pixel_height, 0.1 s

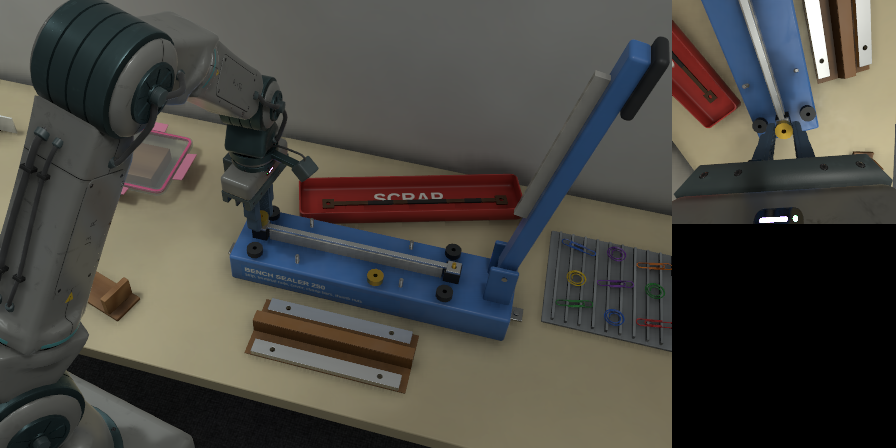R -99 852 770, 1 100 0, -45 0 -89, 24. Base. Camera 951, 1 75 66, 100 -2 0

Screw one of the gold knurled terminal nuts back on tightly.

R259215099500556500476 B500500500
